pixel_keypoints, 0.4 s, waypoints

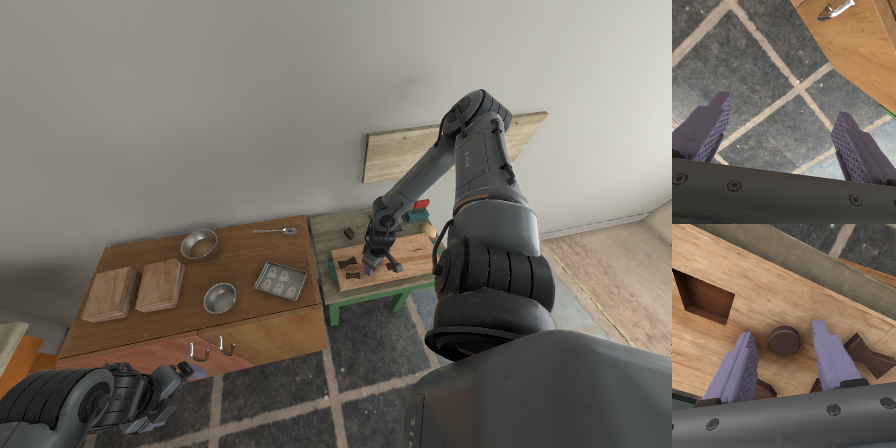R 136 155 871, 0 60 80, -69 58 -43, 51. L -348 379 531, -1 56 83, 60 -66 45, 94. Base. Head -72 53. Camera 829, 0 -61 -80

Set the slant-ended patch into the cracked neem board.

R540531487542547489529567489 L309756501 B500500500 E500500
